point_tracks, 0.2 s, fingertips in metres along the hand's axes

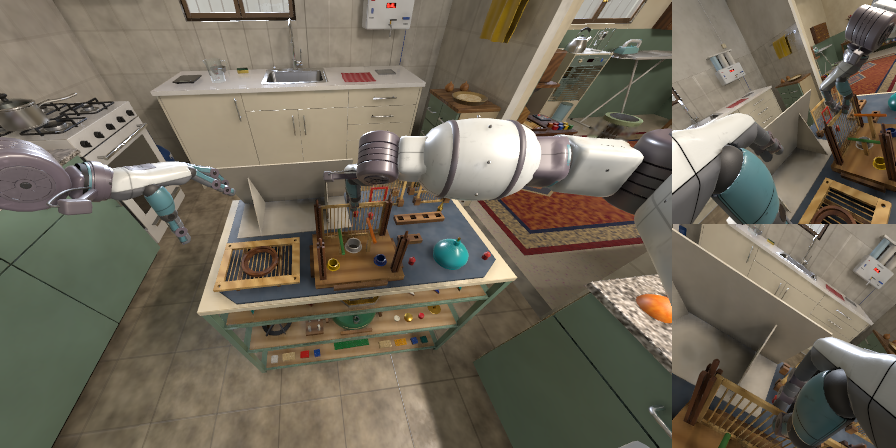R 52 -64 680, 0 67 74, -8 -74 67, 1, tips 21 45 153, 30 66 155, 6 67 154. L -297 -28 513, 26 56 78, -46 79 -41, 119, tips 21 14 152, 30 -130 154, 6 -130 154. Base. Head -14 46. Camera 628, 0 -70 -72
0: (354.9, 168.4, 0.590)
1: (352.7, 204.3, 0.673)
2: (351.8, 199.7, 0.687)
3 thumb: (0.021, 0.045, 0.153)
4 index: (0.030, 0.066, 0.155)
5 middle: (0.006, 0.067, 0.154)
10: (159.4, 172.1, 0.419)
11: (182.8, 235.5, 0.484)
12: (225.4, 189.0, 0.542)
13 thumb: (0.021, 0.014, 0.152)
14 index: (0.030, -0.130, 0.154)
15 middle: (0.006, -0.130, 0.154)
base: (0.000, 0.000, 0.000)
head: (-0.238, 0.798)

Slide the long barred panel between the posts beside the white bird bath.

0: (354.9, 168.4, 0.590)
1: (352.6, 204.2, 0.673)
2: (351.7, 199.8, 0.686)
3 thumb: (0.022, 0.048, 0.152)
4 index: (0.030, 0.063, 0.154)
5 middle: (0.006, 0.066, 0.154)
10: (159.4, 172.2, 0.419)
11: (182.8, 235.6, 0.484)
12: (225.4, 189.1, 0.542)
